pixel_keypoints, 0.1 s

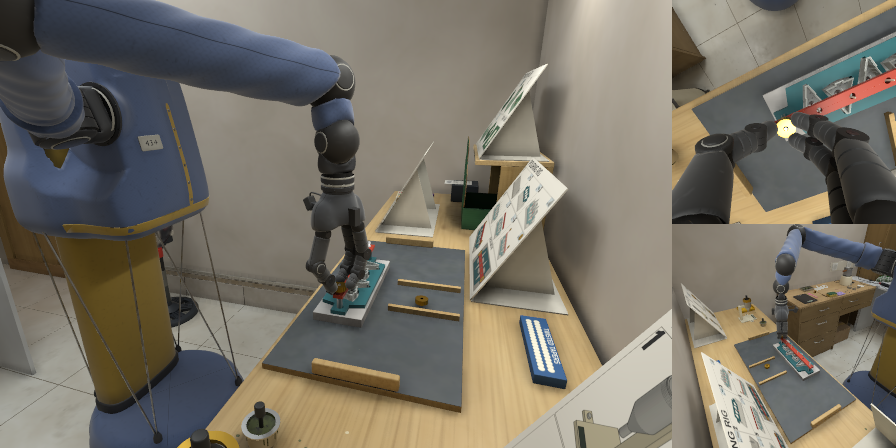R 5 108 730, 1 95 32, 73 -23 65, 15, tips 0 -20 176, 15 18 178, -15 17 178. Base. Camera 428, -2 -95 -31

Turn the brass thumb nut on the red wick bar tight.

R501494502496583513506581491t500508497i500492497m500493498 B500500500
